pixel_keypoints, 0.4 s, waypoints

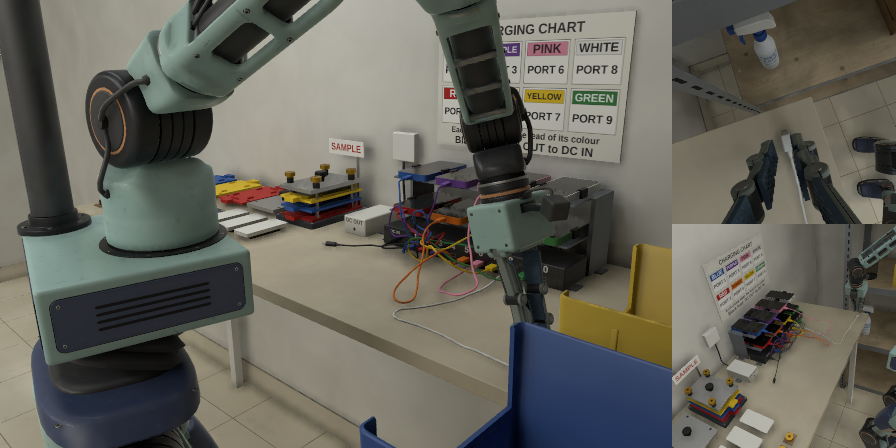R 256 145 746, 22 97 6, -76 21 -61, 19. Base. Camera 417, -3 -96 -28

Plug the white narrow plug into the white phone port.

R676563511701689511686705511 B500500500
